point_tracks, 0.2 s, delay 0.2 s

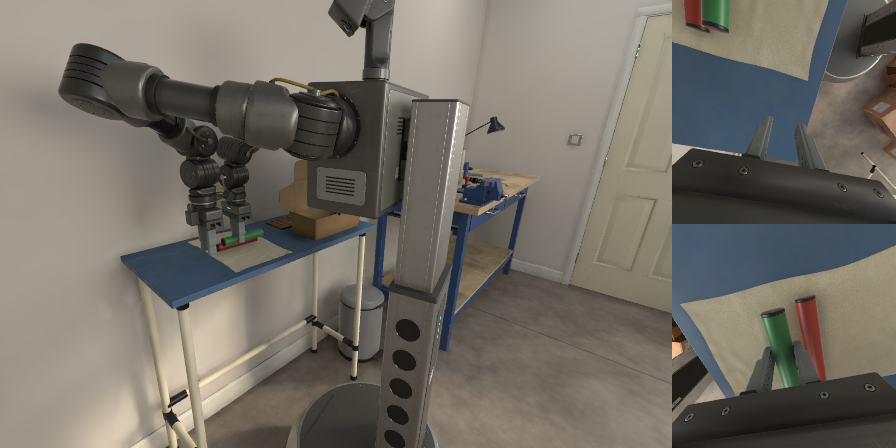R -326 45 1051, -2 95 31, -72 -23 65, 27. L -351 67 868, -3 95 31, 73 23 -64, 32. Base. Camera 431, 3 -95 -31
0: (234.6, 201.6, 1.013)
1: (241.0, 238.4, 1.035)
2: (233.7, 234.7, 1.066)
10: (203.1, 205.2, 0.830)
11: (212.1, 250.0, 0.851)
12: (203.3, 244.7, 0.885)
base: (0.000, 0.000, 0.000)

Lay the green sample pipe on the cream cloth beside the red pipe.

0: (234.7, 204.5, 1.015)
1: (240.3, 240.7, 1.041)
2: (234.6, 237.8, 1.064)
10: (203.2, 205.2, 0.831)
11: (212.2, 250.0, 0.852)
12: (203.4, 244.7, 0.885)
